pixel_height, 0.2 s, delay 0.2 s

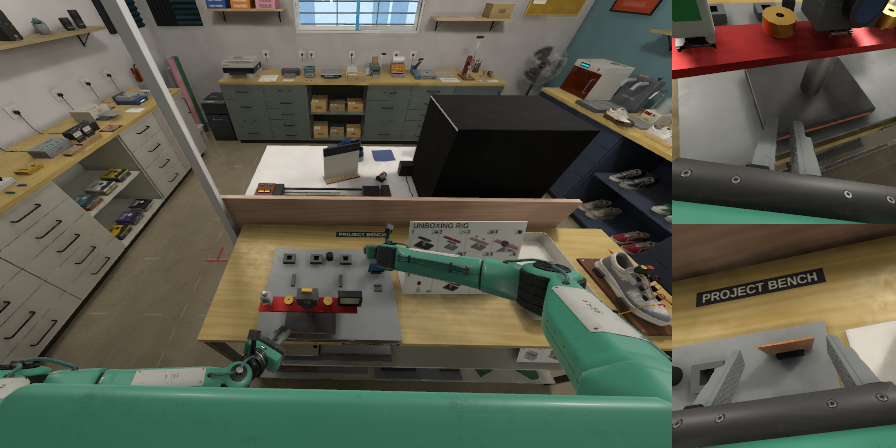R 169 747 548, 1 74 67, 100 0 -2, 88. L -170 779 239, 36 56 74, 89 1 -45, 14. Base. Head 1 47. Camera 849, 0 73 68, 100 0 0

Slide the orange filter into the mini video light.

R375248078500500500500 L283331070500500500500 B500500500 E500500
